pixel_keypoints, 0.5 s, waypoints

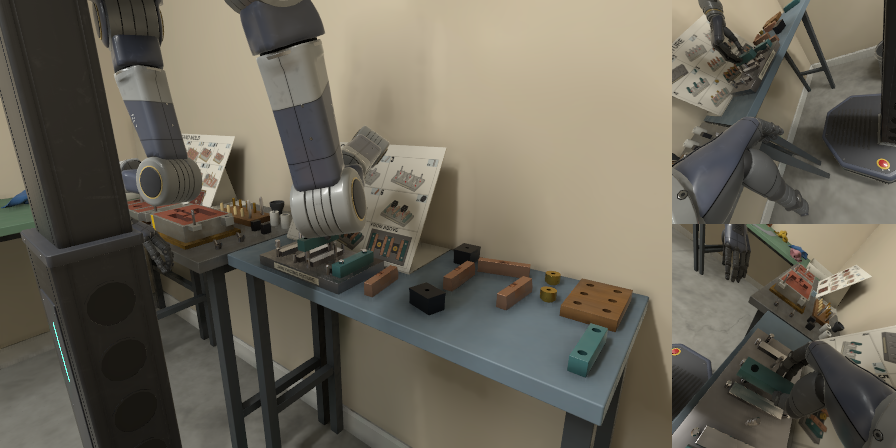R -33 20 952, -3 96 26, -73 -20 65, 18, tips 15 30 124, 23 64 125, 6 64 125, -10 43 56, -22 42 51. L -463 106 961, 4 95 30, -100 4 1, 96, tips 15 12 123, 21 -106 124, 4 -106 125, -13 -107 122, -28 -104 102. Base. Camera 1203, -4 -95 -30

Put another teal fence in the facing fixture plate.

R486439501489516506482513496t503526490i498487496m499487494r500500500l500500500 L296493500
